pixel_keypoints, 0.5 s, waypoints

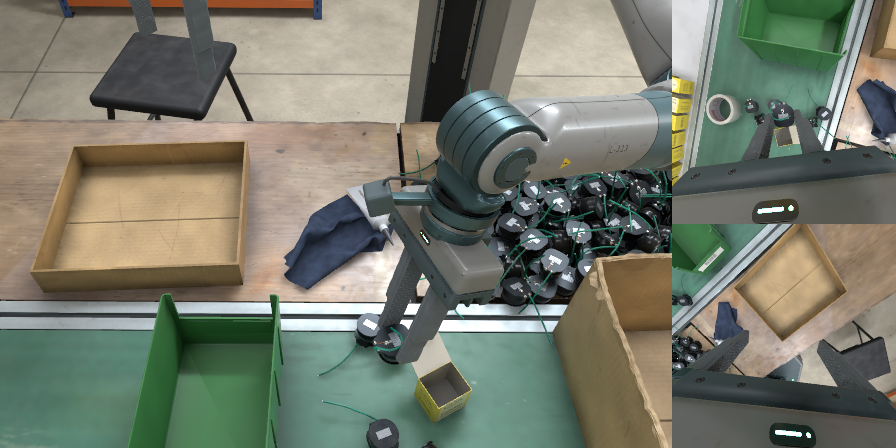R -221 -245 809, -1 63 78, -70 -55 44, 128. L 72 125 664, -23 75 61, -37 -65 66, 38. Camera 763, 1 -63 -77

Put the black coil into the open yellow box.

R319122500372268500310201500 L655591575606672559633722570
